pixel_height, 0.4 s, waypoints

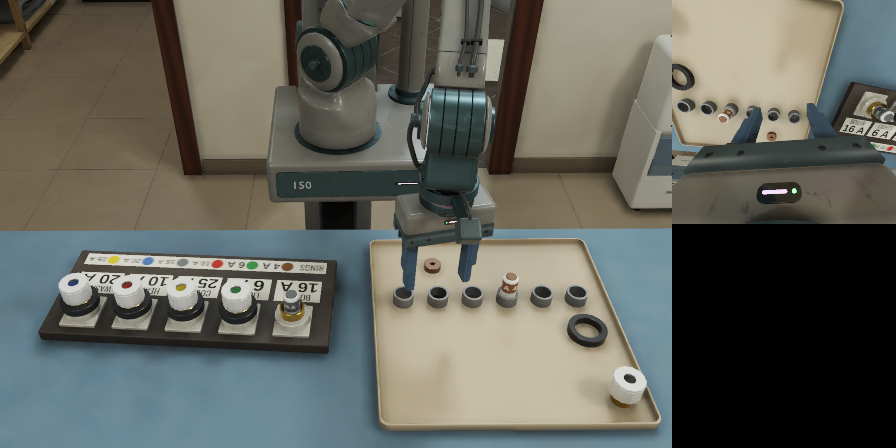R 123 595 615, 0 100 -1, -98 -1 -21, 64. Base. Camera 710, -1 64 77, 100 1 0

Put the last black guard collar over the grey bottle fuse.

R553275115500441500500 B500500500
